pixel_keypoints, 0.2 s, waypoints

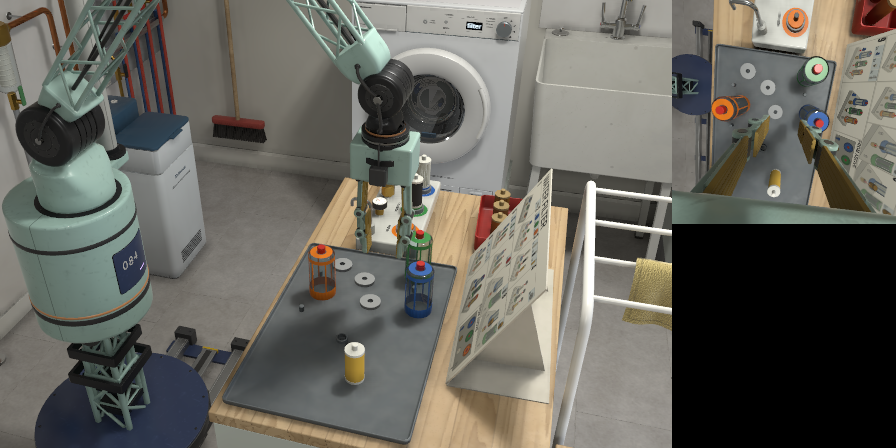R 98 36 1497, 2 82 57, 96 15 -25, 58. Base. Camera 1035, -2 -83 -55

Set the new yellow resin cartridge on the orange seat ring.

R540477472521549472559557471 B500500500
